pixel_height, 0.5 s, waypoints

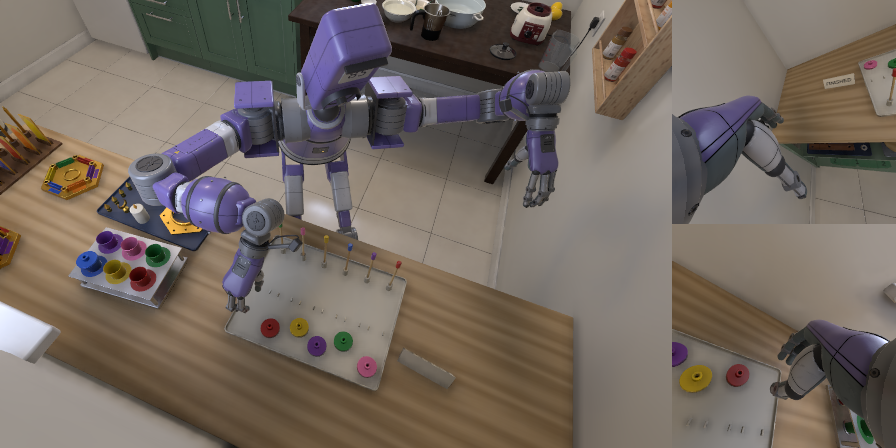R -161 803 330, -1 100 0, -52 0 -85, 38, tips 15 20 125, 24 73 125, 6 74 125, -10 40 66. L 486 644 573, 0 100 0, -15 0 99, 96, tips 15 12 123, 21 -106 124, 4 -106 125, -13 -107 122. Base. Camera 944, 4 83 56, 100 -5 0

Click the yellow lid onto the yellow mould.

R295312113500480499501t500500500i500500500m500500500r500500500 L518183301 B500500500
